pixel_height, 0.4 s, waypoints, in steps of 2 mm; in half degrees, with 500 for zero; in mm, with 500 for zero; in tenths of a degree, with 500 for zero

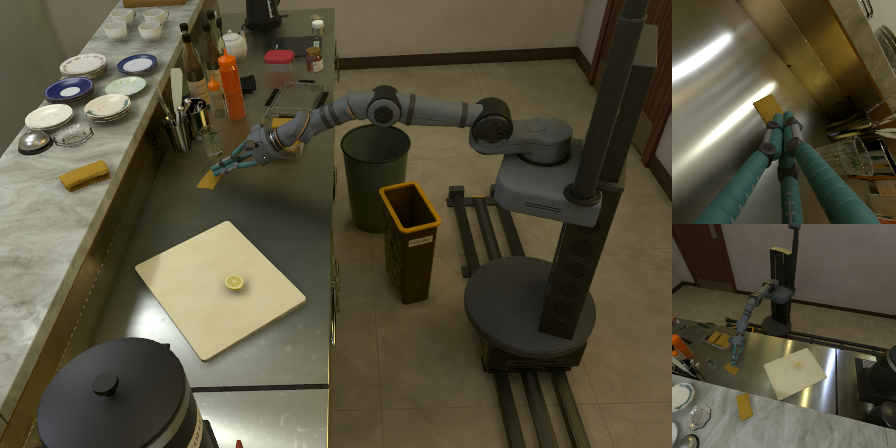R -407 994 1398, -90 42 -5, -42 -91 -3, 2. Base. Camera 1807, -4 66 75, 100 5 0

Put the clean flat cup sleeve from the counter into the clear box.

R214175398499500501498 B500501500
